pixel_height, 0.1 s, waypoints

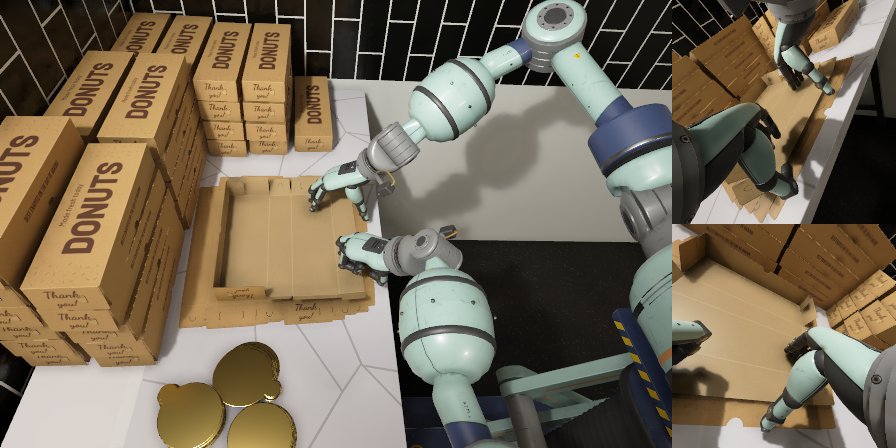R 42 680 604, 5 100 -1, -96 5 27, 96, tips 15 -12 123, 21 106 124, 4 105 125, -13 107 122. L 81 685 458, -11 99 7, 81 13 -57, 27, tips 16 -18 107, 16 -77 107, 6 -44 74, -10 -40 66. Camera 701, 4 77 64, 100 -5 0

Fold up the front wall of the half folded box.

R339213012498500496500t500500500m502505501 L357270007499499500500t500500500i500501500m500500499r500500500
